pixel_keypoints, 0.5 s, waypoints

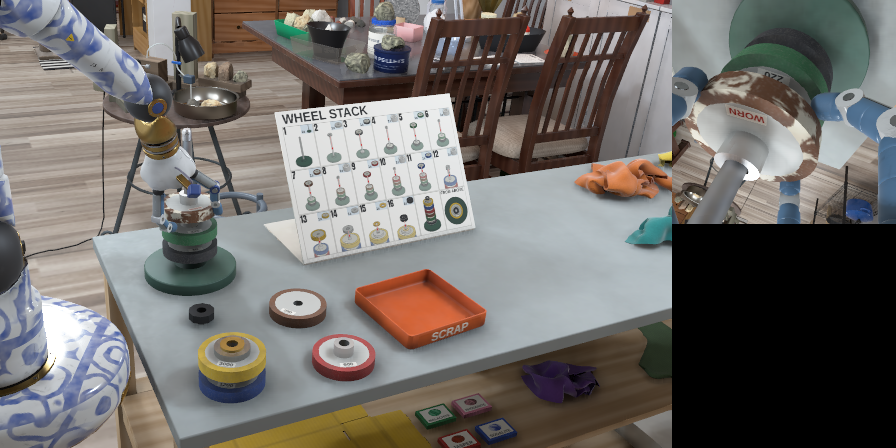R -277 -18 1368, 6 71 70, -99 15 -7, 85, tips 0 -65 146, 26 15 144, -46 33 147. Base. Camera 732, 6 -90 -44

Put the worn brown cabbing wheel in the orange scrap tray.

R331339479372423475314432473t500507501i517509502m502490500 B500500500
